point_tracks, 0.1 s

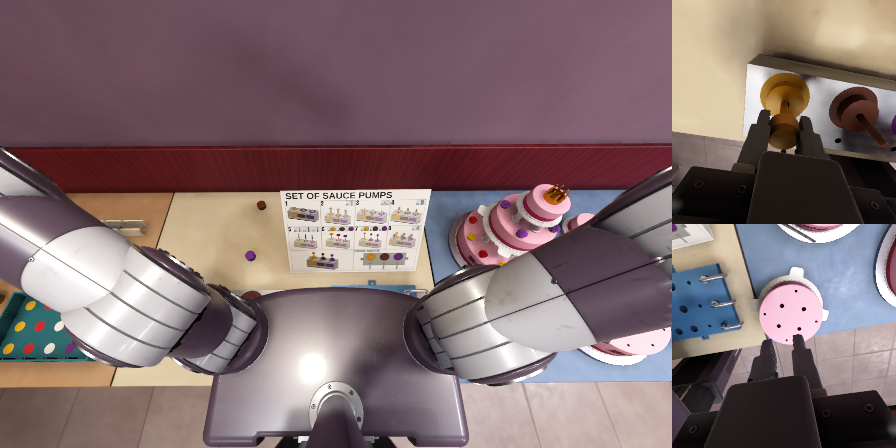R 413 148 563, 0 47 88, 100 -1 0, 21. L -352 187 681, 1 47 88, 100 -1 0, 31. Base. Head 0 62. Camera 885, 0 -47 -88
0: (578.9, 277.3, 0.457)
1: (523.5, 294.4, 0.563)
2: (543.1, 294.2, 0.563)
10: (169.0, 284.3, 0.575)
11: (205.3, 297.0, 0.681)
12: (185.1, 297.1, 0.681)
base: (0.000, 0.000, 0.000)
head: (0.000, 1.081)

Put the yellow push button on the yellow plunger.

0: (578.7, 277.2, 0.457)
1: (523.3, 294.3, 0.563)
2: (542.9, 294.2, 0.563)
10: (170.9, 285.3, 0.582)
11: (208.5, 297.7, 0.688)
12: (184.6, 297.9, 0.688)
